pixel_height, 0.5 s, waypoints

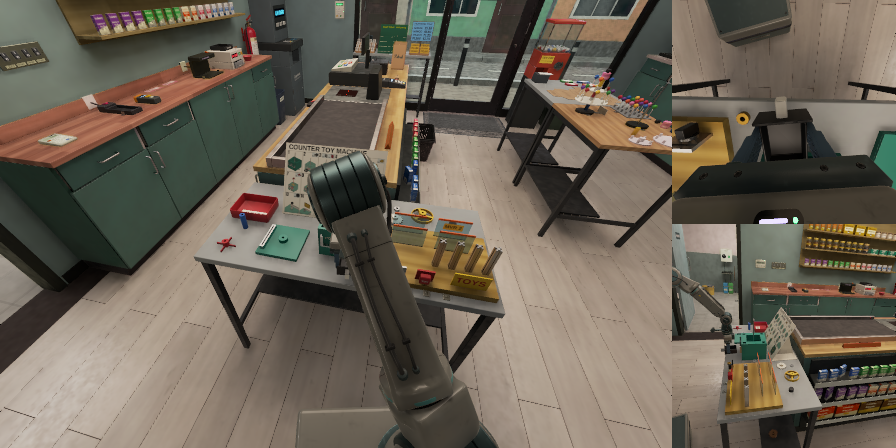R 40 685 572, 0 100 0, -99 1 11, 58. Base. Head -1 41. Camera 734, 0 66 75, 100 0 0

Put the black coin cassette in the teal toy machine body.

R336267010501512500490 B500500500 E499500
